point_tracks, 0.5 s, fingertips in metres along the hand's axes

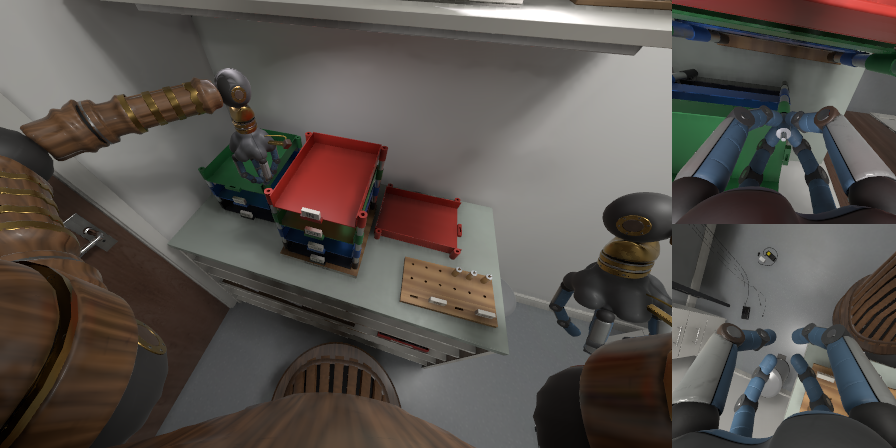R 552 241 478, 19 89 40, -62 -21 76, 38, tips 0 -29 179, 29 0 179, 0 29 179, -29 0 179. L -246 -159 766, 0 59 81, 58 66 -48, 12, tips 0 16 177, 16 0 177, 0 -16 177, -16 0 176. Base. Head 5 54. Camera 765, 0 -59 -81
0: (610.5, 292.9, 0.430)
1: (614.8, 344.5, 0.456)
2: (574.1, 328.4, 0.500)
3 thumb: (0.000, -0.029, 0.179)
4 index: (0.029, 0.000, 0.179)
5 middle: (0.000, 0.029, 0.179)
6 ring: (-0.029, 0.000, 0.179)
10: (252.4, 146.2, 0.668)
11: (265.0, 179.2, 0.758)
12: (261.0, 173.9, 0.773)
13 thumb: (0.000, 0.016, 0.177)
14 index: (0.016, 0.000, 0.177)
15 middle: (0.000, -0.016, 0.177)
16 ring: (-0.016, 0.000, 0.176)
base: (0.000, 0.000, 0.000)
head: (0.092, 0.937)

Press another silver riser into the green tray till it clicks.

0: (610.0, 292.1, 0.430)
1: (614.2, 343.7, 0.457)
2: (573.9, 327.7, 0.500)
3 thumb: (0.000, -0.030, 0.179)
4 index: (0.030, 0.000, 0.179)
10: (251.7, 144.2, 0.665)
11: (264.7, 178.2, 0.753)
12: (260.0, 172.0, 0.771)
13 thumb: (0.000, 0.019, 0.178)
14 index: (0.019, 0.000, 0.177)
15 middle: (0.000, -0.019, 0.178)
16 ring: (-0.018, 0.000, 0.177)
